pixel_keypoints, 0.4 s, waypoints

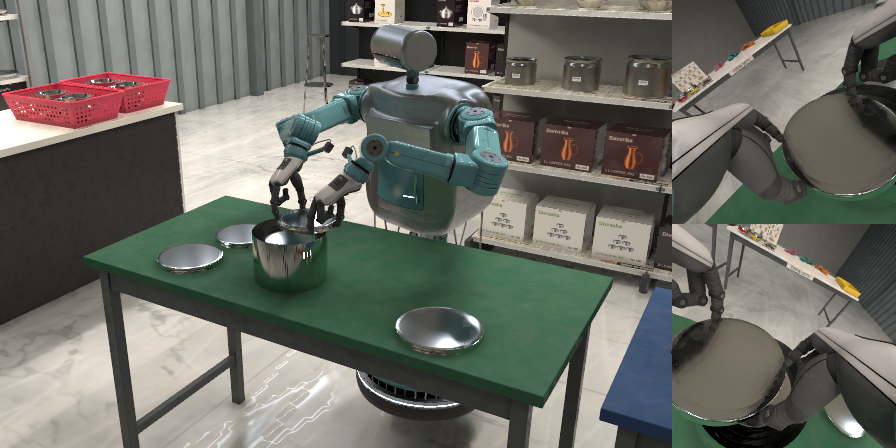R -118 -33 1832, 17 97 18, -76 24 -60, 45, tips 12 5 124, 14 87 125, 6 44 66. L -28 3 1736, -15 84 51, 75 -24 61, 42, tips 11 -8 124, 14 -88 125, 6 -43 66. Base. Camera 803, -1 -93 -36

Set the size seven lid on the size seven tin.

R447410499463475496447482501t504506501i502495500m500500500 L495435501495496498480502504t504495500i501504500m500500500 B516479476
